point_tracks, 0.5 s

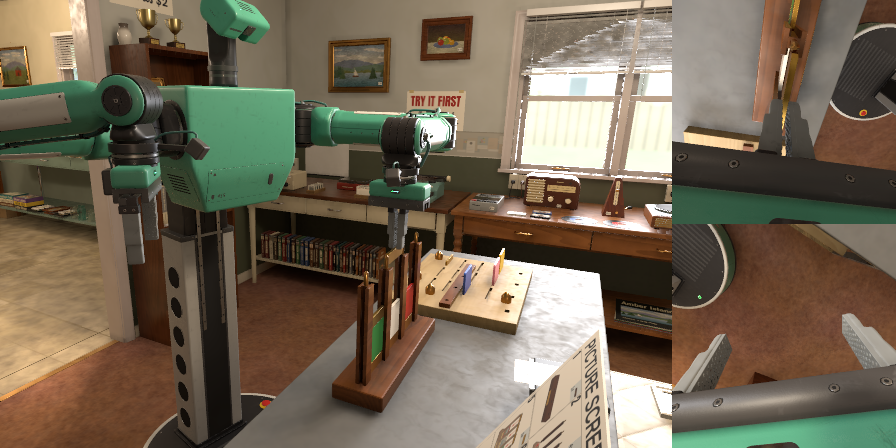R -291 29 701, -1 97 25, 20 25 -95, 110. L 121 36 925, -2 97 24, -90 -13 43, 5. Base. Camera 527, 1 -97 -25
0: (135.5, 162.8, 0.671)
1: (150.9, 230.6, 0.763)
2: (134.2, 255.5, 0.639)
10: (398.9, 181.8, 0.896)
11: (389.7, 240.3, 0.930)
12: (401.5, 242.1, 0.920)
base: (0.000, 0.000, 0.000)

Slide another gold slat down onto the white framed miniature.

0: (135.3, 162.7, 0.671)
1: (150.8, 230.6, 0.763)
2: (134.1, 255.4, 0.640)
10: (398.2, 202.9, 0.906)
11: (390.3, 260.2, 0.940)
12: (399.7, 261.8, 0.931)
